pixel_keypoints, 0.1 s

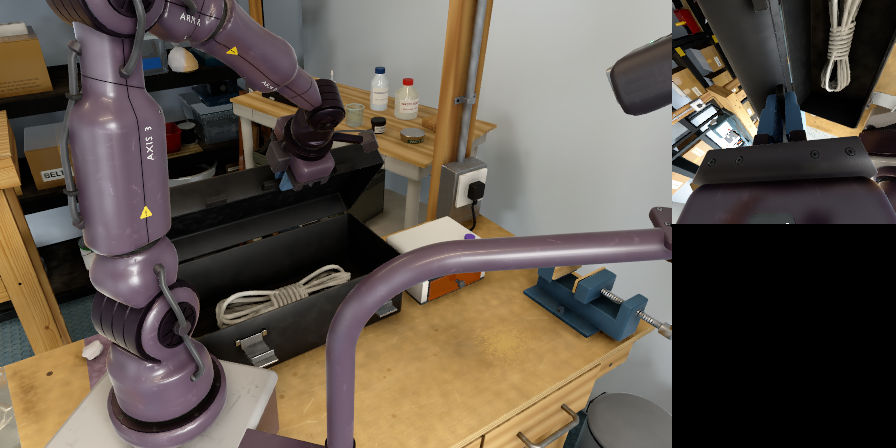R -71 -73 791, -30 42 86, 41 87 -28, 8. Camera 661, 0 -85 -53

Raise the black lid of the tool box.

R454311536439389523444403522
